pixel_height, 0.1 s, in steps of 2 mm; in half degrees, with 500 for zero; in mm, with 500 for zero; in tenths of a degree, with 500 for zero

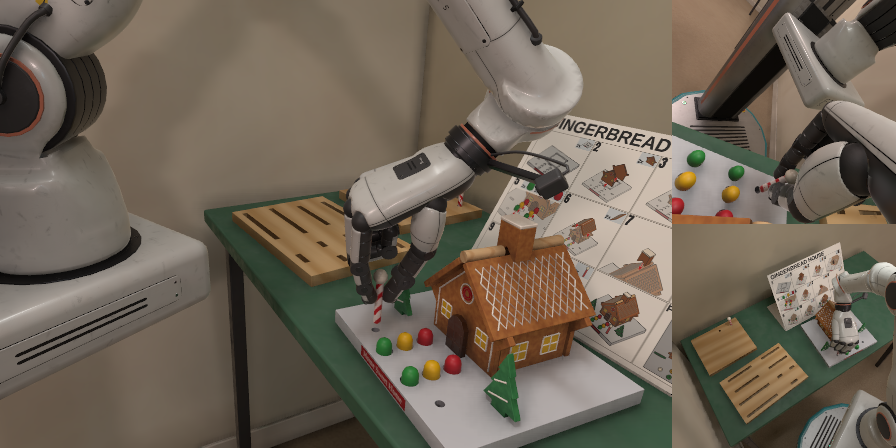R 64 318 575, -9 98 15, -99 -7 -14, 0, tips 20 53 176, 23 78 178, 9 64 88, -14 61 79, -31 59 72. Base. Camera 1181, 1 37 93, 100 -3 0

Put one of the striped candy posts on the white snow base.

R378291430500500499501t501512496i502488496m500500500r500500500l501499500 B500500500
